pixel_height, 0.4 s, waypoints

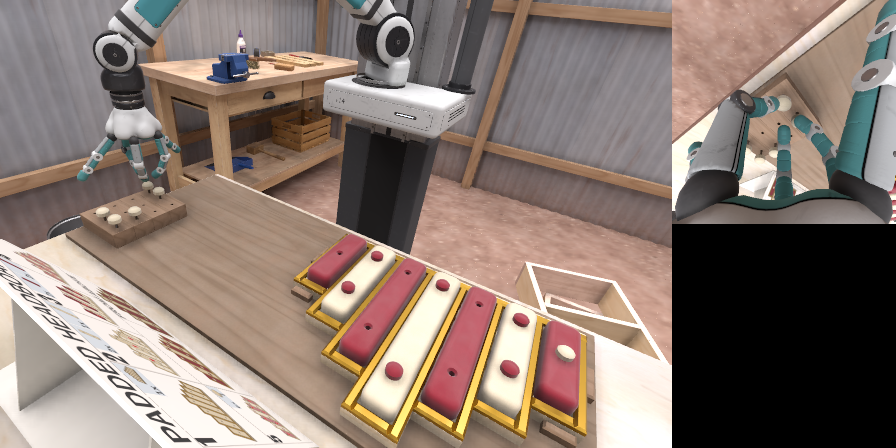R -414 367 738, 1 100 0, 84 -1 -54, 28, tips 0 -23 147, 113 -37 129, 13 18 147, -13 18 146, -113 -37 129. Base. Camera 474, 5 54 84, 100 -9 0

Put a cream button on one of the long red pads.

R146183075500500501500i500500500m500499500r499500500l499499499 B500500500
